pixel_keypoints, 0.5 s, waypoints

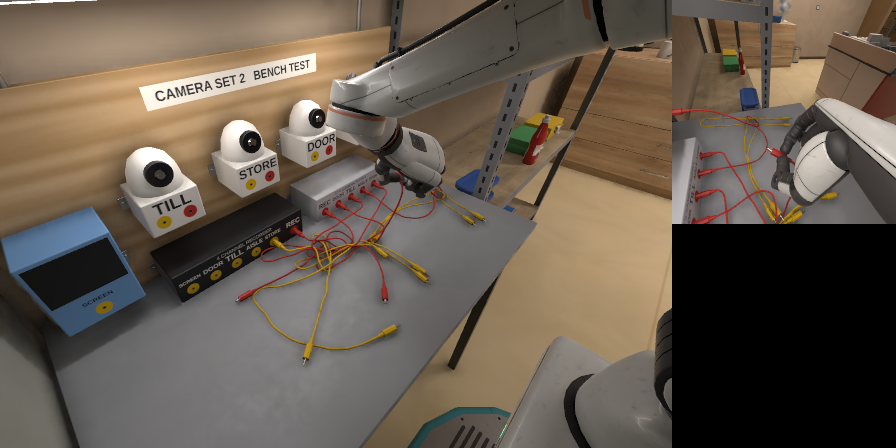R 147 -95 721, -6 41 91, 99 -8 10, 0, tips 25 52 154, 27 78 156, 9 64 88, -14 61 79, -32 60 72. Base. Camera 1344, 0 -78 -63

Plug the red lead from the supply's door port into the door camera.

R557370517532425503542420514t505525486i505477485m500500500r500500499l500500500
